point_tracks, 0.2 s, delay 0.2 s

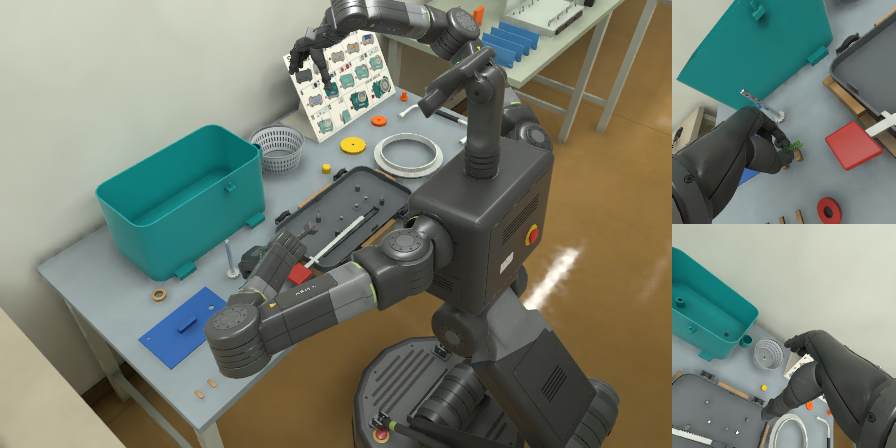R -62 -356 1371, 0 71 71, -75 -47 46, 96, tips 15 -12 123, 21 106 124, 4 106 125, -13 107 122, -28 104 102. L -176 135 1398, 0 71 71, 76 46 -46, 0, tips 15 -37 124, 16 -57 125, 6 -44 67, -10 -41 58, -21 -39 53. Base. Camera 1848, 0 -71 -71
0: (308.1, 29.6, 1.286)
1: (327.5, 84.9, 1.345)
2: (292.5, 68.3, 1.398)
3: (0.015, -0.012, 0.123)
4: (0.021, 0.106, 0.124)
5: (0.004, 0.106, 0.125)
6: (-0.013, 0.107, 0.122)
7: (-0.028, 0.104, 0.102)
10: (259.1, 244.7, 1.313)
11: (266.5, 279.8, 1.393)
12: (260.9, 275.7, 1.403)
13: (0.015, -0.037, 0.124)
14: (0.016, -0.057, 0.125)
15: (0.006, -0.044, 0.067)
16: (-0.010, -0.041, 0.058)
17: (-0.021, -0.039, 0.053)
base: (0.000, 0.000, 0.000)

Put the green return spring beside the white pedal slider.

0: (308.0, 29.8, 1.288)
1: (327.4, 85.1, 1.346)
2: (292.5, 68.6, 1.400)
10: (291.4, 218.3, 1.352)
11: (296.8, 254.0, 1.432)
12: (291.2, 250.2, 1.441)
13: (0.016, -0.049, 0.121)
14: (0.018, -0.046, 0.122)
15: (0.006, -0.044, 0.064)
16: (-0.010, -0.042, 0.056)
17: (-0.021, -0.040, 0.051)
